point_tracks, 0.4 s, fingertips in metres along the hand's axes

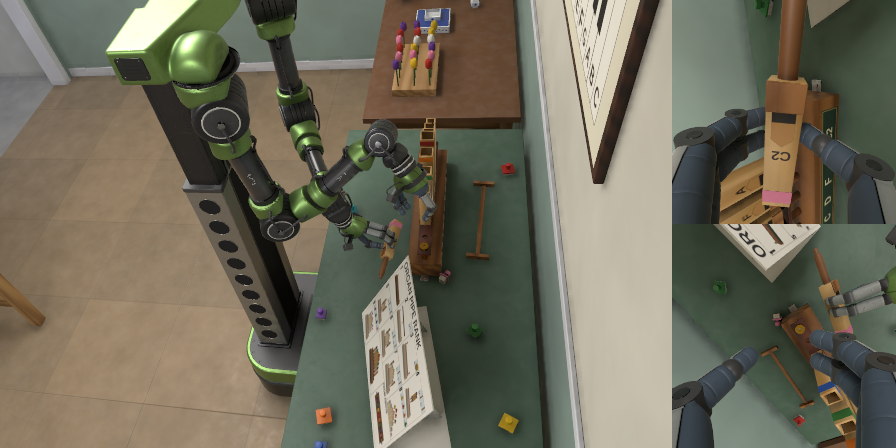R 204 -31 1475, 19 65 73, -77 -36 52, 46, tips 0 -32 145, 12 31 147, -12 31 147. L 153 60 1681, 87 44 20, -38 38 85, 21, tips 0 19 144, 12 -20 146, -12 -20 146. Base. Camera 1481, -14 -64 -76
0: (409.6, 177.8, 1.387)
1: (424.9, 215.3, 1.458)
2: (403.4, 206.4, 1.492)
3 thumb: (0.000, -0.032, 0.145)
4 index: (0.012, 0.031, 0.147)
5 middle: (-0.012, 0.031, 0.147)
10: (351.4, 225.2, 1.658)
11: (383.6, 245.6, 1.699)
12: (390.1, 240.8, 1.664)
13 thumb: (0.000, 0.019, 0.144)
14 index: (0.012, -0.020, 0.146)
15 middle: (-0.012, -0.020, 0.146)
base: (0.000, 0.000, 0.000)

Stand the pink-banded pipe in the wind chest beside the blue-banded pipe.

0: (409.6, 177.7, 1.387)
1: (424.9, 215.3, 1.457)
2: (403.4, 206.4, 1.492)
10: (358.5, 224.0, 1.651)
11: (396.4, 240.7, 1.658)
12: (397.2, 240.3, 1.631)
13 thumb: (0.000, -0.008, 0.130)
14 index: (0.012, 0.005, 0.135)
15 middle: (-0.012, 0.004, 0.136)
